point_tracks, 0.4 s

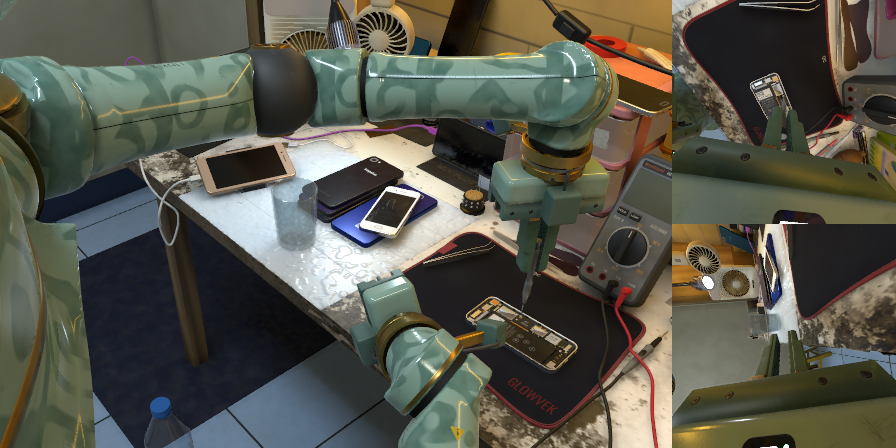R 43 85 769, -21 -24 95, 29 91 30, 13. L 224 39 769, 0 82 58, 99 -9 12, 8. Camera 568, 0 -82 -57
0: (404.9, 340.7, 0.655)
1: (368.6, 284.9, 0.764)
2: (376.6, 310.4, 0.774)
10: (550.6, 166.4, 0.700)
11: (543.0, 256.5, 0.771)
12: (519.8, 258.8, 0.768)

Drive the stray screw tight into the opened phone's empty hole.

0: (404.8, 340.8, 0.655)
1: (368.5, 284.9, 0.764)
2: (376.5, 310.5, 0.773)
10: (550.0, 166.8, 0.701)
11: (538.9, 256.5, 0.772)
12: (522.7, 259.2, 0.768)
